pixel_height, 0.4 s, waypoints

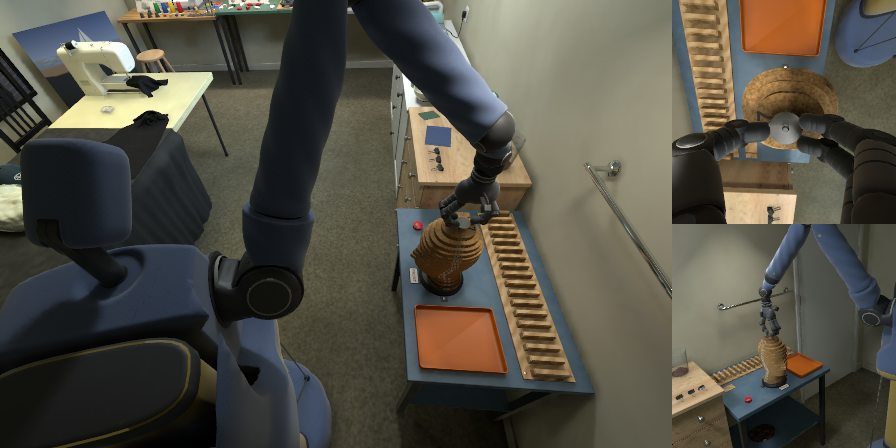R 348 740 602, 0 100 0, -100 0 8, 32, tips 0 -28 159, 15 27 161, -15 27 160. Base. Camera 1060, -4 77 64, 100 5 0

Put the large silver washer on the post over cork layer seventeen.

R463222316500499499485t500504498i500497499m500496499 B500500500
